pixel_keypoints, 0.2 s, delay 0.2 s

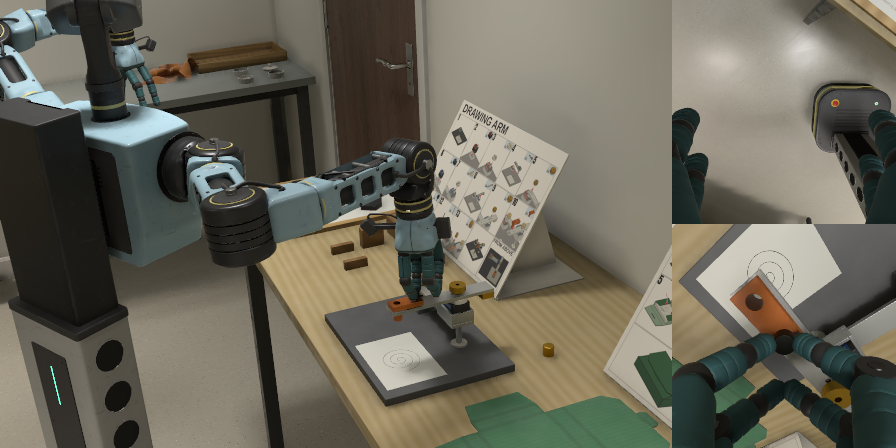R 145 105 1437, 16 91 37, 30 -41 86, 10, tips 19 -13 131, 19 13 131, -19 6 128, -19 -6 128. L -483 -296 2102, 8 91 40, 76 21 -61, 112, tips 19 66 131, 19 -66 131, -19 -66 131, -19 66 131. Base. Camera 830, -8 -91 -40

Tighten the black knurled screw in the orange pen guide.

R577496498582602500590595491t500512495i500481492m500489494r500511494 L288238500315318500280308500 B500500500
